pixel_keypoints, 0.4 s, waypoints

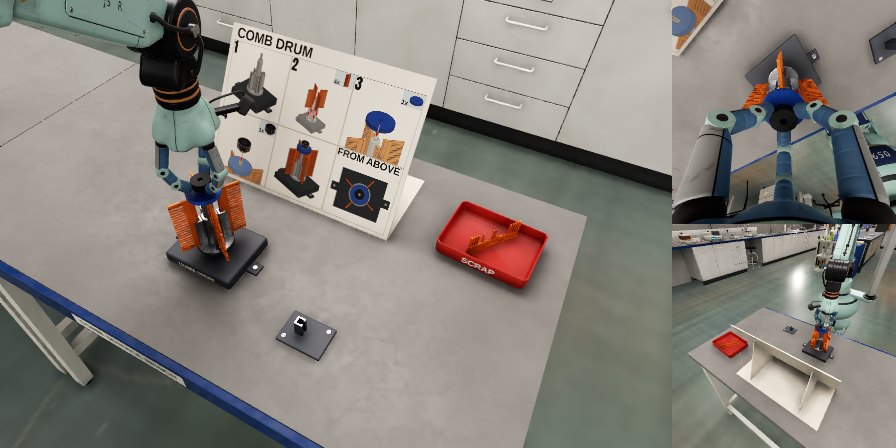R -214 -68 779, -1 68 73, -8 73 -68, 26, tips 0 -21 146, 18 10 146, -19 10 146. Base. Camera 704, 1 -68 -73

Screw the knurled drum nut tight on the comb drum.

R348338499366416503362451495t500496500i503502500m497502500 B500500500
